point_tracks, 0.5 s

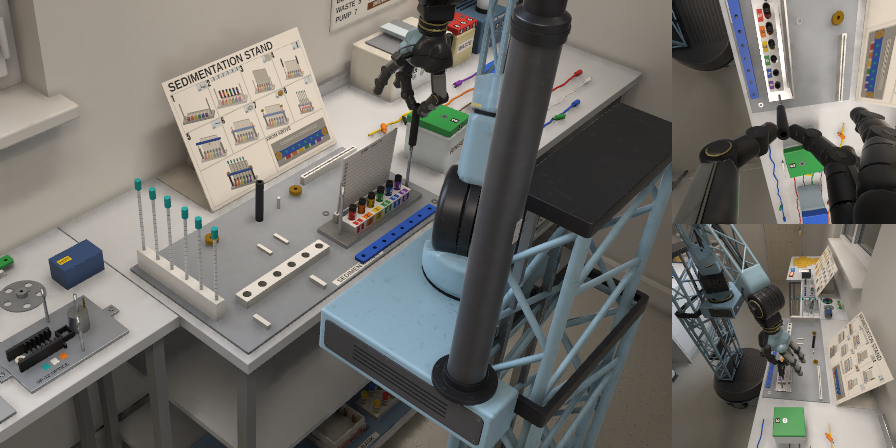R 176 -259 1886, -10 76 64, -62 -55 55, 11, tips 0 -19 175, 30 95 176, 0 15 178, -30 95 177. Camera 1952, 6 -79 -60
0: (426.1, 53.5, 1.809)
1: (421.7, 106.2, 1.877)
2: (411.9, 99.4, 1.895)
3: (0.000, -0.019, 0.175)
4: (0.030, 0.095, 0.176)
5: (0.000, 0.015, 0.178)
6: (-0.030, 0.095, 0.177)

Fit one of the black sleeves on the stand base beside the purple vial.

0: (425.3, 59.2, 1.817)
1: (419.2, 110.2, 1.889)
2: (413.0, 105.8, 1.900)
3: (0.000, -0.009, 0.171)
5: (0.000, -0.002, 0.170)
6: (-0.030, 0.094, 0.177)
